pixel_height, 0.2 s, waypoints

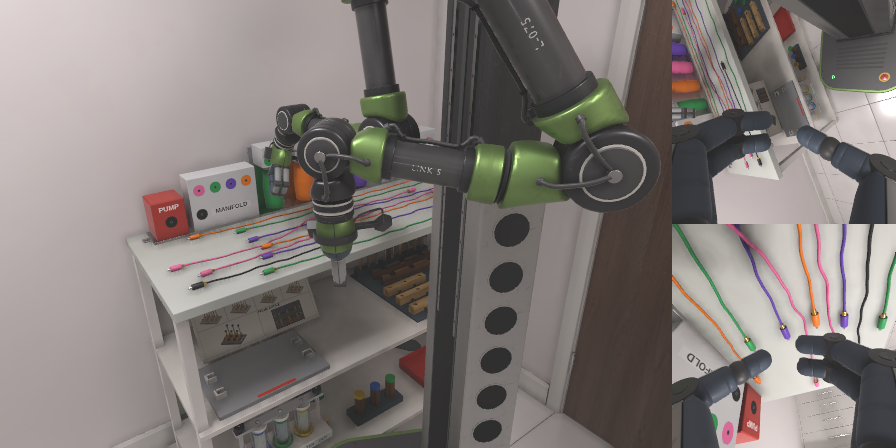R -194 461 1276, -23 96 -16, 37 -7 -93, 21, tips 0 -20 130, 12 18 131, -12 18 131. L -5 383 729, 5 77 64, -1 64 -77, 21, tips 0 20 130, 12 -18 131, -12 -18 131. Base. Camera 591, -1 40 92, 100 4 0

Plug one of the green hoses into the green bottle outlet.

R273194130500500500501t500500500i500501500m500501500 L340257208500500500499t500500500i500500500m500500500 B517509541
